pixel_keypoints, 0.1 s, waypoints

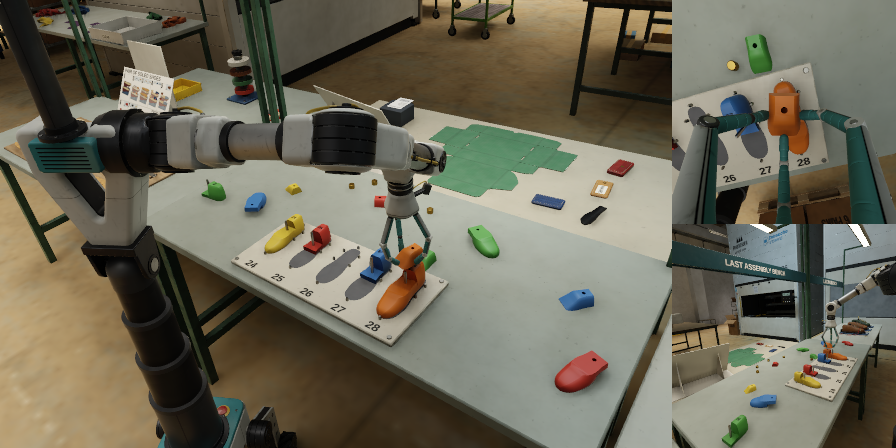R 173 85 1331, 11 81 57, 9 56 -82, 44, tips 0 -31 199, 27 17 199, -19 11 198. Base. Camera 954, -10 -82 -57

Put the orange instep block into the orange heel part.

R560511473557560470565577480t500506499i494492498m500500500 B500500500
